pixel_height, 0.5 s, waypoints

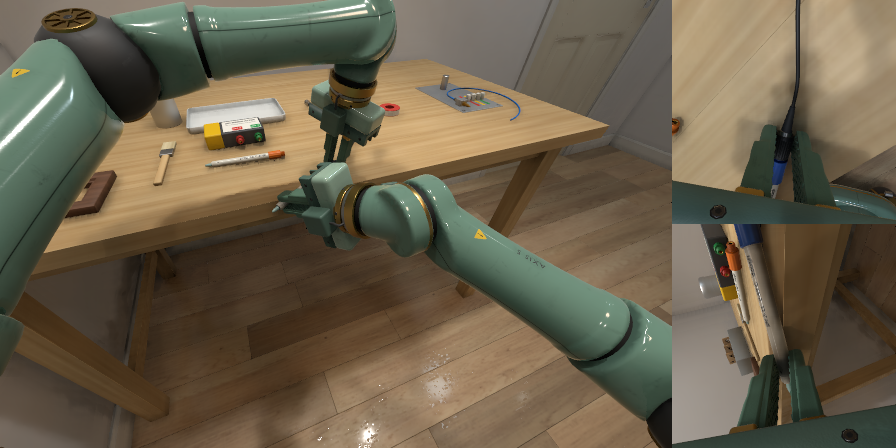R -74 266 339, -76 34 55, 30 94 -18, 11. L -3 254 451, -19 97 16, 80 25 -55, 15. Camera 274, 0 68 74, 100 0 0

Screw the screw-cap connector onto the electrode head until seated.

R288202008500501500489 L330159018462502445510
